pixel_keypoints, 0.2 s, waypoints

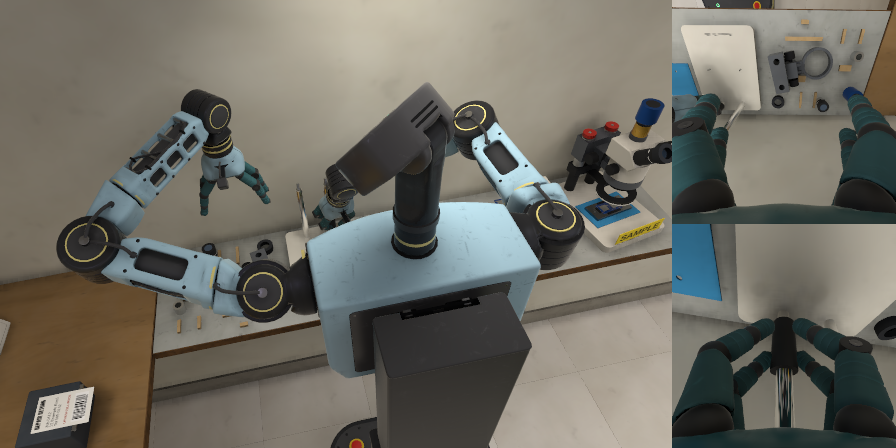R -9 -12 1293, -11 38 92, -90 36 -25, 15, tips 19 -16 131, 19 16 131, -19 18 132, -19 -18 132. L -217 -54 1036, 8 68 73, -98 19 -7, 112, tips 19 66 131, 19 -66 131, -19 -66 131, -19 66 131. Base. Camera 1875, -8 -68 -73

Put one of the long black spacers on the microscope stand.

R502472512504495511489504510t500499500m500469483r500531484 L384396500368469500429452500
